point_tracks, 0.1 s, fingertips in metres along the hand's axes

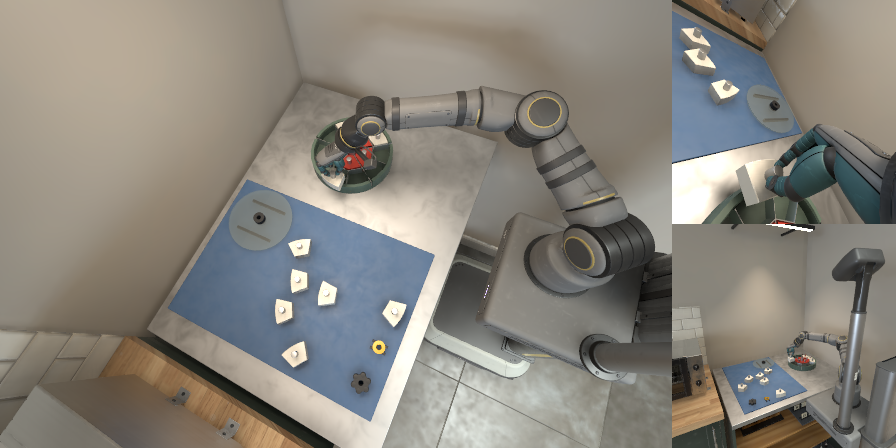R -11 -135 850, 11 35 93, -99 11 7, 4, tips 13 25 104, 13 48 106, 5 36 55. Base. Camera 855, -10 -36 -93
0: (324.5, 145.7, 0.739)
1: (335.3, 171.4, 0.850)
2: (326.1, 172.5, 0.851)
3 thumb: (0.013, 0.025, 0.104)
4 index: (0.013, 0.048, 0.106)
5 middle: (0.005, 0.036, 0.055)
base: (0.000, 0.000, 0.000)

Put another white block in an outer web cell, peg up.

0: (326.8, 137.9, 0.748)
1: (336.2, 163.8, 0.859)
2: (329.0, 165.9, 0.859)
3 thumb: (0.013, 0.033, 0.103)
4 index: (0.014, 0.040, 0.104)
